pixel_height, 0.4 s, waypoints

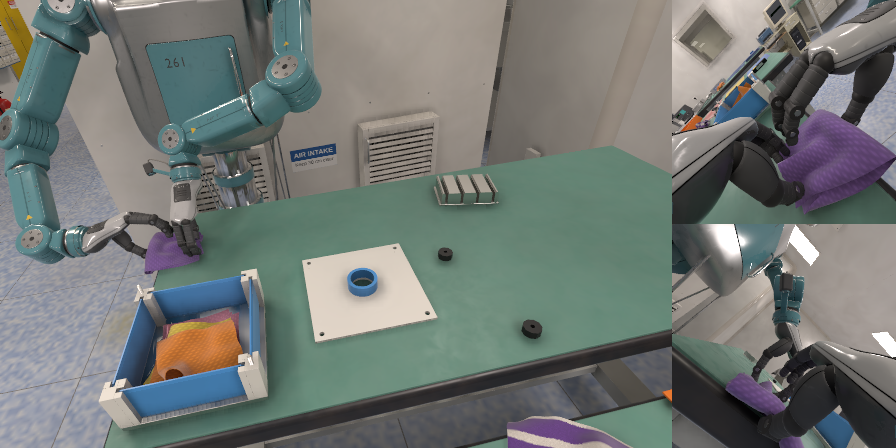R -424 471 643, 76 65 11, 64 -76 9, 62, tips 15 8 124, 21 84 125, 4 85 125. L -357 486 656, 0 100 0, -18 0 98, 40, tips 16 -21 124, 21 -77 125, 4 -74 125. Base. Camera 503, -5 57 82, 100 8 0

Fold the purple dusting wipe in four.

R158243030500500500487t500506500i500492500m500492500 L193242016500500500501t500501500i500500500m500500500
